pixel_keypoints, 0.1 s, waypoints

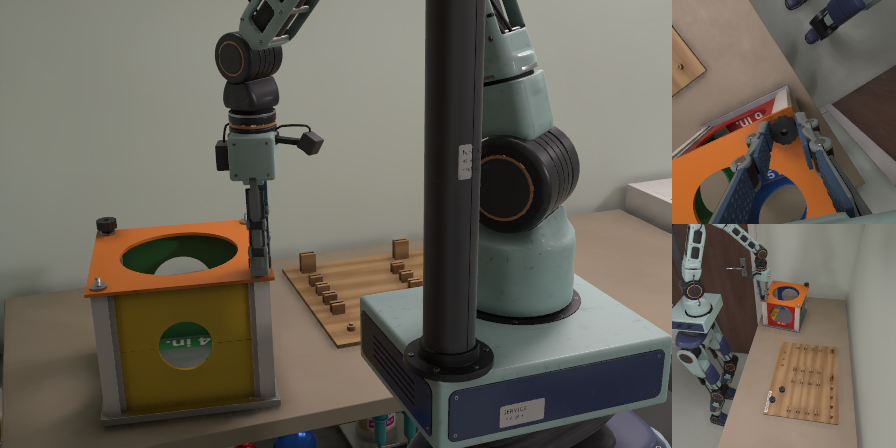R -107 44 1257, 2 94 34, 0 34 -94, 30. Base. Camera 696, -2 -94 -33

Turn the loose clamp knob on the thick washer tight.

R419422500426531505421556495
